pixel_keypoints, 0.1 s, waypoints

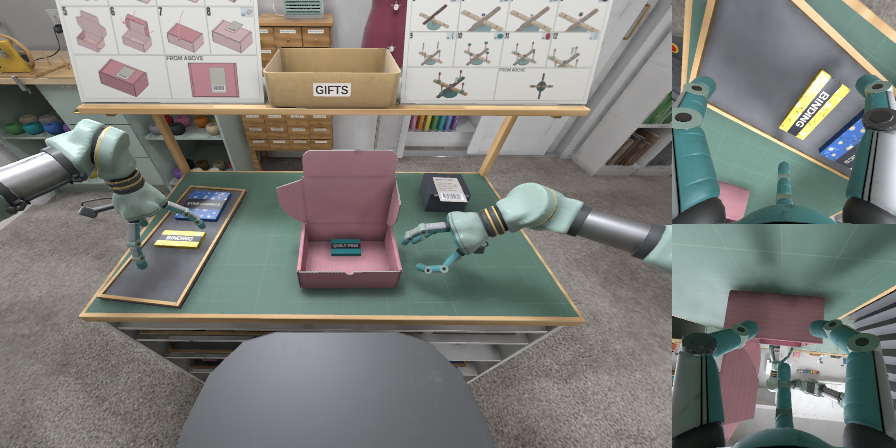R 185 58 582, -79 38 49, -32 43 -84, 66, tips 0 -41 146, 36 21 147, -35 20 147. L -427 31 616, 0 73 68, -84 -37 39, 142, tips 0 89 142, 74 -43 144, -75 -44 143. Base. Head 0 46. Camera 545, 0 -69 -72

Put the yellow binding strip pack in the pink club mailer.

R631507500578523495577549505t500500500i500500499m500500499 L300462505308500504345539506t500500500i503498499m498499499 B500500500 E500500
